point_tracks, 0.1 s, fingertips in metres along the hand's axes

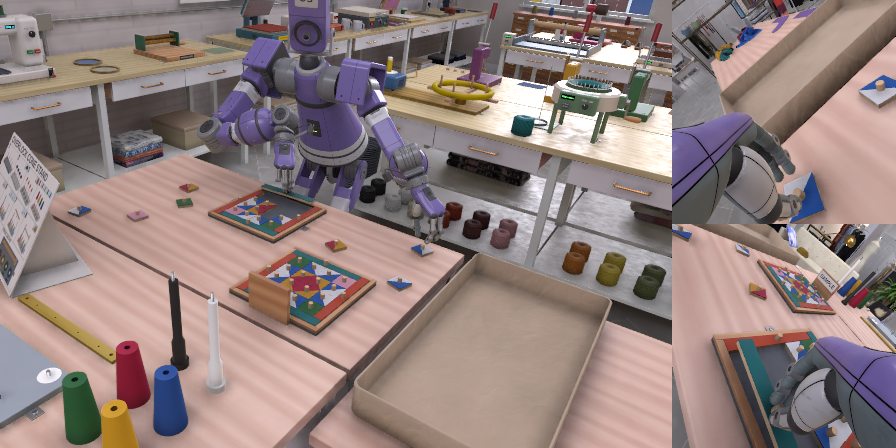R -155 -119 1768, -7 89 46, 4 46 -89, 4, tips 16 38 125, 24 56 126, 7 57 126, -10 41 65. L 245 33 1544, -7 88 46, -68 -38 62, 23, tips 15 -28 124, 24 -65 126, 6 -66 125, -10 -40 66. Base. Camera 777, 7 -88 -46
0: (287.6, 150.1, 1.714)
1: (286.6, 184.2, 1.779)
2: (286.3, 187.2, 1.758)
3 thumb: (0.016, 0.038, 0.125)
4 index: (0.024, 0.056, 0.126)
5 middle: (0.007, 0.057, 0.126)
6 ring: (-0.010, 0.041, 0.065)
10: (429.2, 195.9, 1.488)
11: (417.0, 231.8, 1.557)
12: (428.9, 237.9, 1.530)
13 thumb: (0.015, -0.028, 0.124)
14 index: (0.024, -0.065, 0.126)
15 middle: (0.006, -0.066, 0.125)
16 ring: (-0.010, -0.040, 0.066)
base: (0.000, 0.000, 0.000)

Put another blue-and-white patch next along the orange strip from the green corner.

0: (287.5, 150.0, 1.714)
1: (286.5, 184.4, 1.777)
2: (286.3, 186.9, 1.760)
3 thumb: (0.015, 0.042, 0.125)
4 index: (0.023, 0.055, 0.126)
5 middle: (0.007, 0.054, 0.125)
6 ring: (-0.010, 0.041, 0.064)
10: (429.2, 195.9, 1.488)
11: (416.9, 231.8, 1.557)
12: (429.0, 237.9, 1.530)
14 index: (0.024, -0.066, 0.126)
15 middle: (0.006, -0.067, 0.125)
